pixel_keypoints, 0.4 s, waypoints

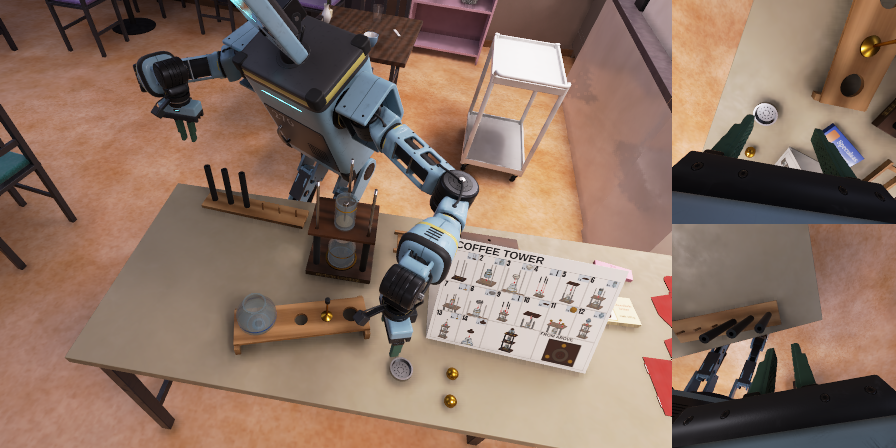R -459 -274 1203, -5 66 75, -98 -18 9, 21. L 129 263 916, -1 67 74, -12 -74 66, 80. Base. Camera 993, 5 -67 -74

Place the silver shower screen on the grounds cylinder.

R343317500 L576660523553670512580719528 B500500500
